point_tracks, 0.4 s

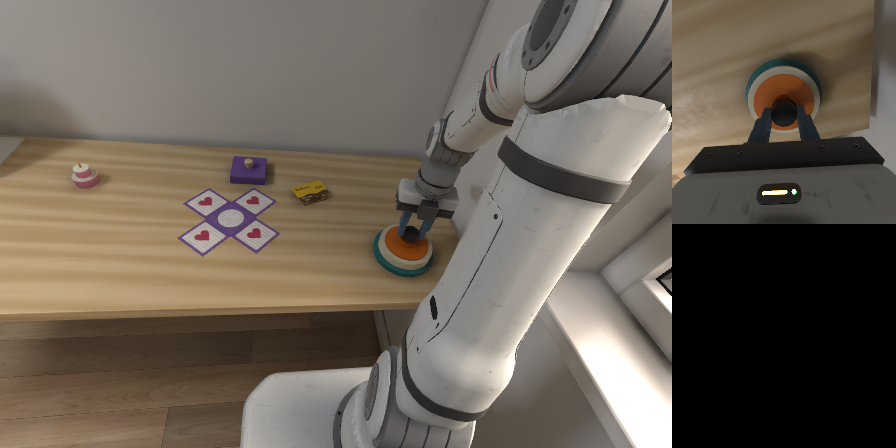R 164 16 731, -14 69 71, 98 17 3, 35. Camera 579, 14 -69 -71
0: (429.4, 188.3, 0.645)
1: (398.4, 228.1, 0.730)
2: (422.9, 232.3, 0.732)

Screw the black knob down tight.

0: (429.4, 188.6, 0.647)
1: (404.1, 223.8, 0.744)
2: (417.3, 237.6, 0.720)
